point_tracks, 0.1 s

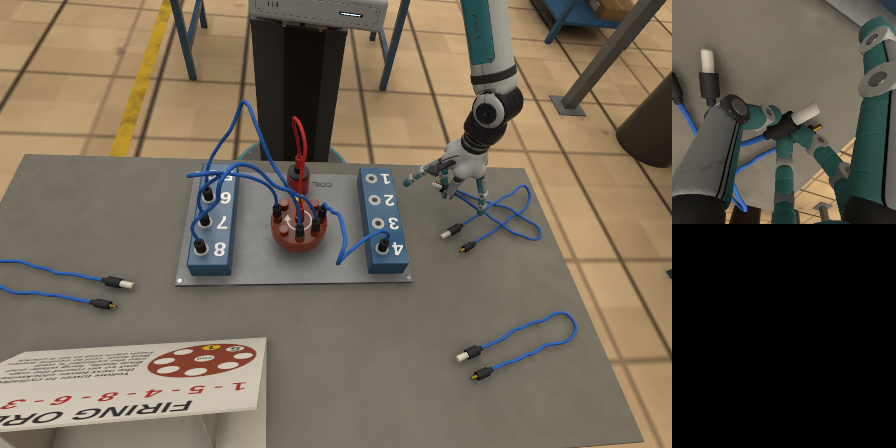R 272 -86 899, -12 53 84, 38 -76 54, 17, tips 0 -18 145, 96 -31 142, 9 13 144, -9 13 145, -89 -29 145. Base. Camera 1537, 12 -53 -84
0: (467.0, 153.6, 0.799)
1: (444.9, 193.1, 0.889)
2: (448.1, 182.4, 0.909)
3: (0.000, -0.018, 0.145)
4: (0.096, -0.031, 0.142)
5: (0.009, 0.013, 0.144)
6: (-0.009, 0.013, 0.145)
7: (-0.089, -0.029, 0.145)
base: (0.000, 0.000, 0.000)

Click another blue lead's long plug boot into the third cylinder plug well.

0: (466.9, 153.6, 0.799)
1: (445.5, 190.9, 0.893)
2: (447.4, 184.5, 0.905)
3: (0.000, -0.010, 0.140)
4: (0.090, -0.029, 0.145)
5: (0.005, 0.008, 0.141)
6: (-0.005, 0.007, 0.142)
7: (-0.090, -0.029, 0.145)
